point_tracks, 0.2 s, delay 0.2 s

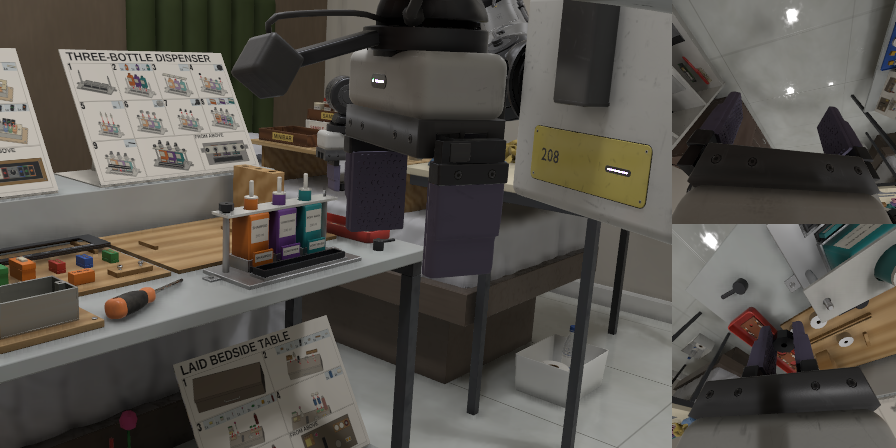R 12 -80 1522, -4 97 23, -93 5 -37, 23. L 45 4 457, -4 97 23, -38 -23 90, 94. Base. Camera 400, 4 -97 -23
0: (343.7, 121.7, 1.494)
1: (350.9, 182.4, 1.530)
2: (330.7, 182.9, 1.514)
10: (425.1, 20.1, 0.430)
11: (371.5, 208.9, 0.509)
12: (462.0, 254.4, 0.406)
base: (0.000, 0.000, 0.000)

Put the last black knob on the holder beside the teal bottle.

0: (329.3, 113.1, 1.451)
1: (328.2, 175.2, 1.487)
2: (325.6, 176.8, 1.468)
10: (425.0, 19.3, 0.430)
11: (371.2, 208.4, 0.508)
12: (461.8, 253.8, 0.406)
